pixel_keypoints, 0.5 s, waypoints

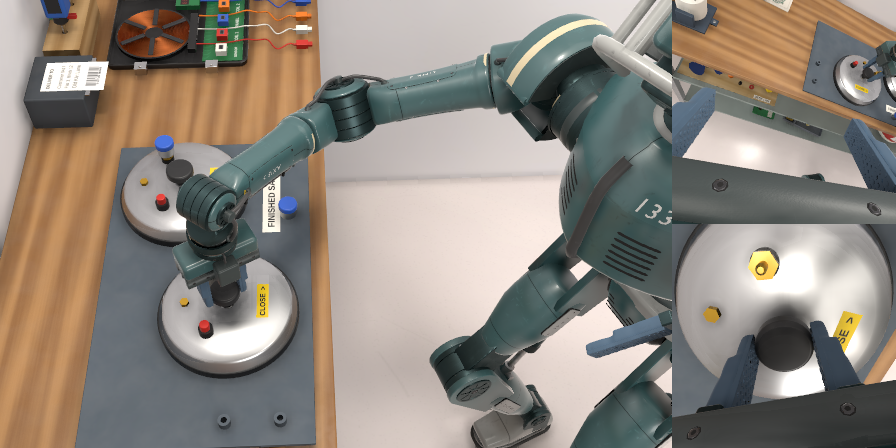R -168 99 1239, 0 61 79, 87 -39 30, 44. L 254 168 738, -74 39 55, -12 -88 46, 110. Base. Camera 1123, 0 -61 -80

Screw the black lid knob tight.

R378525499371594508405598490 L889722500 B500500500
